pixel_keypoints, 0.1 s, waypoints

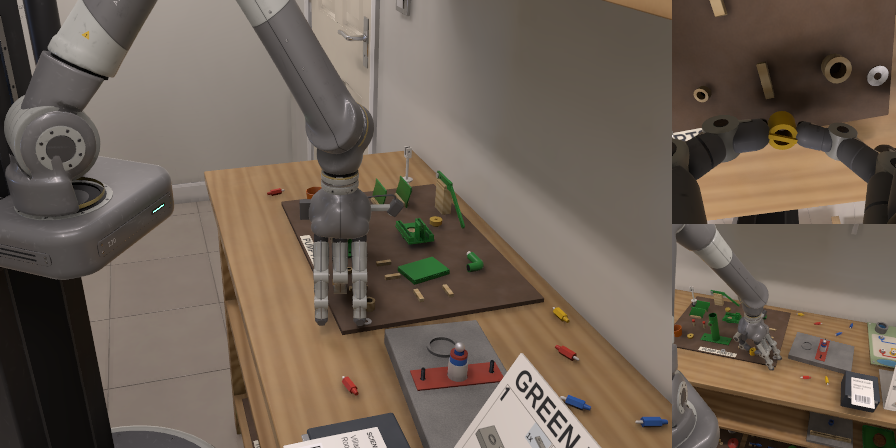R 7 97 1204, 0 89 46, 0 46 -89, 18, tips 0 -23 157, 30 103 173, 0 18 160, -30 100 175. Camera 675, 0 -89 -46

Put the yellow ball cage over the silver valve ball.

R508485487508574482508585491t500504498i500499500m500493496r500499501
